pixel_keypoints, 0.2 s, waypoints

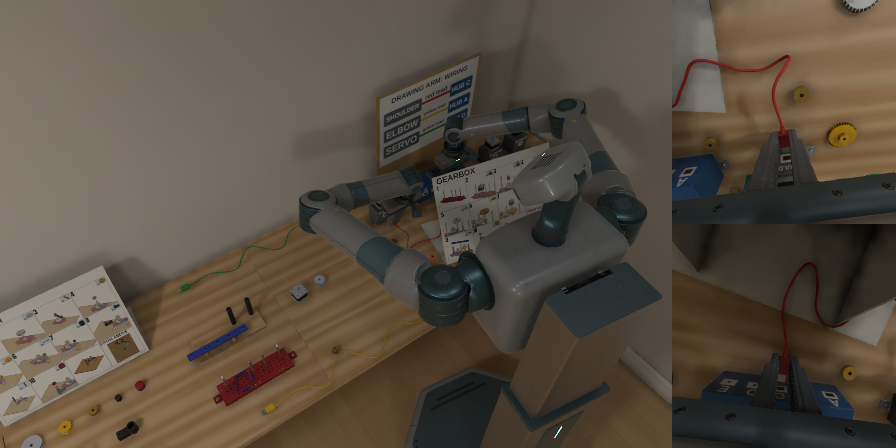R 412 -124 1929, 9 70 71, -85 43 -32, 16. L 198 -12 1844, -9 46 88, -85 43 -31, 16. Base. Camera 1435, -6 -66 -75

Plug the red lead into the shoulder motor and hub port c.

R615409500614445499611449502 L563468500554496502558492499 B500500500
